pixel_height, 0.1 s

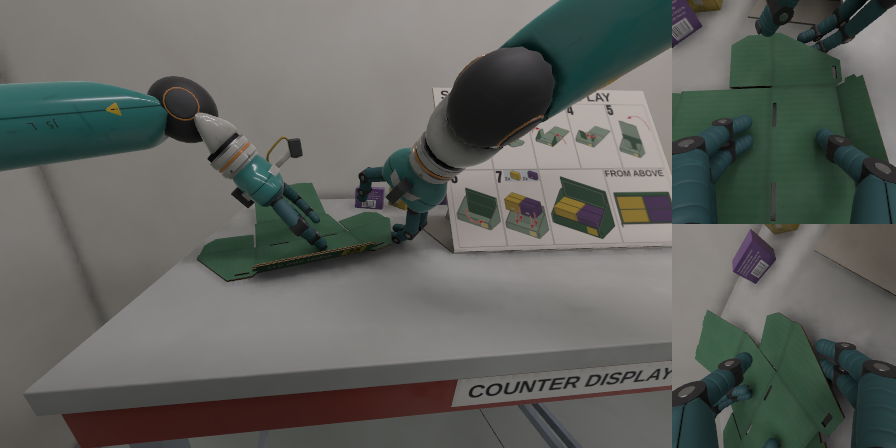R 77 110 384, -24 63 74, 65 67 -36, 66, tips 0 -42 146, 12 41 147, -12 41 147. L -39 133 360, 62 75 25, 29 8 -95, 66, tips 0 43 145, 12 -41 146, -12 -40 147. Base. Head 7 19. Camera 161, 0 32 95, 100 0 0

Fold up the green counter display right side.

R378212050500500500501t500500500i500500500m500500500 L312233019500500500501t500500500i500499500m500499500 B500500500
